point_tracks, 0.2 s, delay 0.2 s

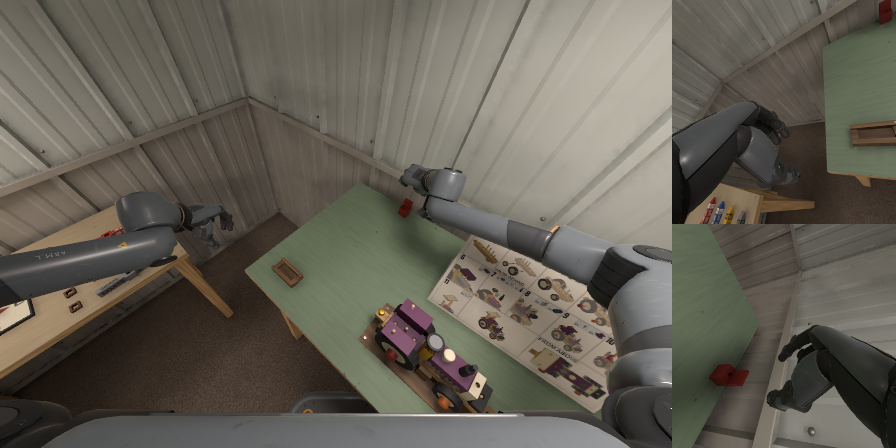R 268 -125 802, 38 14 92, -67 -64 38, 31, tips 17 14 124, 26 79 125, 6 44 75, -13 40 67. L -316 30 648, 1 64 77, -18 75 -63, 45, tips 17 -17 123, 26 -78 125, 6 -78 125, -13 -40 67. Base. Head 0 50. Camera 1528, 0 -64 -77
0: (411.0, 174.7, 0.692)
1: (419.9, 190.6, 0.792)
2: (407.9, 182.0, 0.811)
3: (0.017, 0.014, 0.124)
4: (0.026, 0.079, 0.125)
5: (0.006, 0.044, 0.075)
6: (-0.013, 0.040, 0.067)
10: (200.6, 202.9, 0.556)
11: (214.0, 243.3, 0.627)
12: (225.5, 224.9, 0.668)
13: (0.017, -0.017, 0.123)
14: (0.026, -0.078, 0.125)
15: (0.006, -0.078, 0.125)
16: (-0.013, -0.040, 0.067)
base: (0.000, 0.000, 0.000)
head: (0.002, 0.873)

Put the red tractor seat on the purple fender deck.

0: (404.3, 184.1, 0.769)
1: (416.2, 195.8, 0.864)
2: (406.0, 187.2, 0.884)
10: (200.7, 203.1, 0.556)
11: (214.1, 243.5, 0.627)
12: (225.6, 225.0, 0.668)
13: (0.017, -0.016, 0.123)
16: (-0.013, -0.040, 0.066)
head: (0.002, 0.874)
